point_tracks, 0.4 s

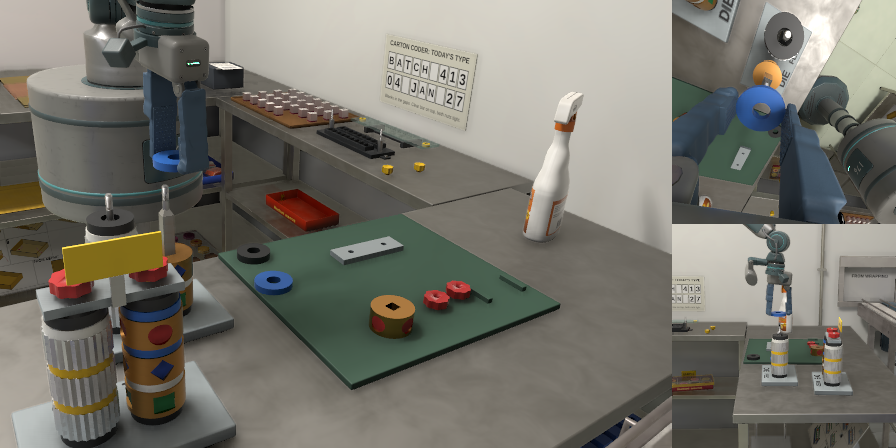R -215 -95 777, -13 87 47, -68 -42 59, 55. Camera 477, 7 -91 -41
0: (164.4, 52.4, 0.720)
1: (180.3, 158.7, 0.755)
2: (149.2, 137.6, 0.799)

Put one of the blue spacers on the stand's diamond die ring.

0: (152.7, 66.1, 0.714)
1: (165.0, 170.6, 0.751)
2: (141.8, 152.6, 0.789)
